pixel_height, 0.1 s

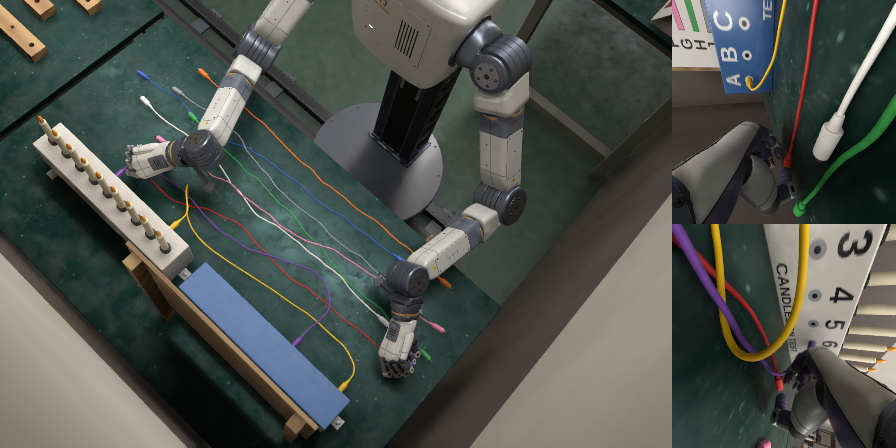R -345 1477 713, -46 66 59, -80 -3 -60, 7, tips 18 30 107, 18 60 106, 7 43 74, -10 40 66, -21 39 59. L 294 1481 213, 53 67 -53, 70 2 72, 4, tips 18 -33 105, 18 -61 106, 6 -43 73, -10 -40 65, -21 -39 59. Base. Camera 1490, 8 93 35, 100 -9 0

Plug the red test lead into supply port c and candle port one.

R140159003500501499498t500503498i500500501m499500500r500500499l500499499 L407369001500499500497t499497501i500503501m500499501r500500501l500500501 B500500500
